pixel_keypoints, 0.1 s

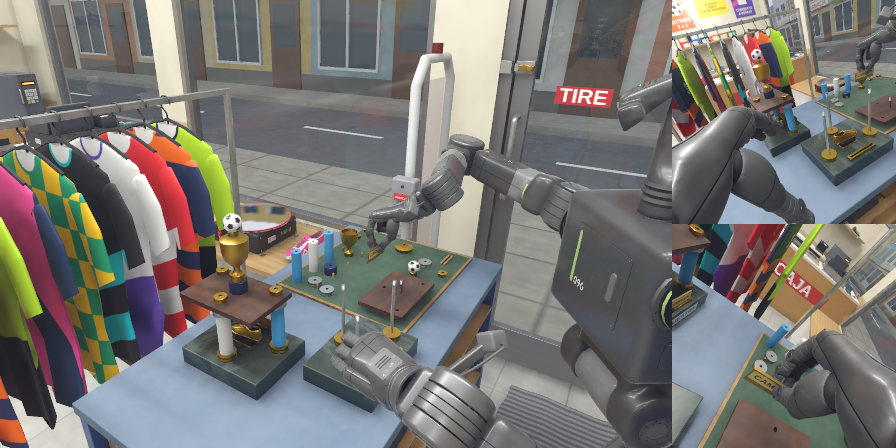R 101 57 1104, -19 86 47, -81 -41 43, 0, tips 15 41 123, 24 53 125, 6 54 125, -10 42 56, -22 42 51. L 70 219 665, 8 53 85, 66 61 -44, 96, tips 15 12 123, 21 -106 124, 4 -106 125, -13 -107 122, -28 -104 102. Base. Camera 1606, 0 -91 -40

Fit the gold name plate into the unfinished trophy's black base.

R556469441546540445539535445t507543471i494476487m499477485r500499501l501499501 L547684500 B500500500
